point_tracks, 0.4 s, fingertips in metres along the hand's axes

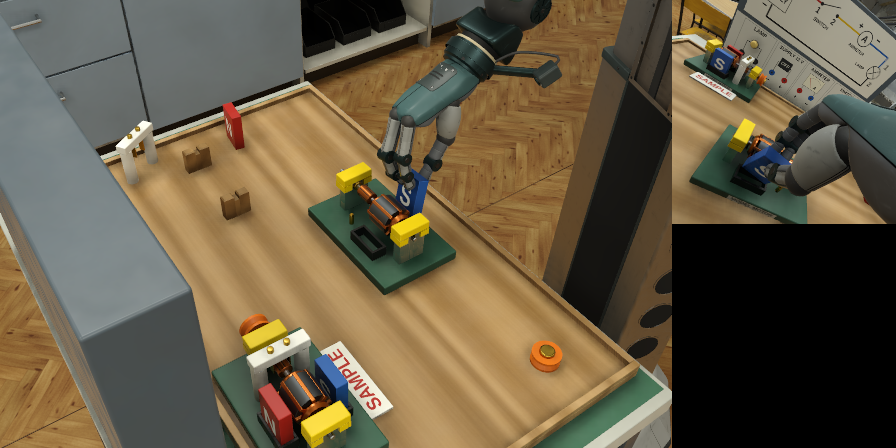R 94 -58 881, -11 87 48, -88 14 -45, 9, tips 15 34 123, 23 57 125, 7 58 124. Base. Camera 665, -1 -73 -69
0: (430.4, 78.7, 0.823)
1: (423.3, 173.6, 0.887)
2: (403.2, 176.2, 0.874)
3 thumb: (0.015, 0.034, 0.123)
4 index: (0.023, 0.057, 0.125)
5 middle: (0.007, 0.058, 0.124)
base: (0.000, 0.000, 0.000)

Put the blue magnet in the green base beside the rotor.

0: (428.5, 82.0, 0.831)
1: (419.0, 176.8, 0.891)
2: (405.1, 178.4, 0.882)
3 thumb: (0.017, 0.048, 0.118)
4 index: (0.022, 0.049, 0.121)
5 middle: (0.006, 0.051, 0.121)
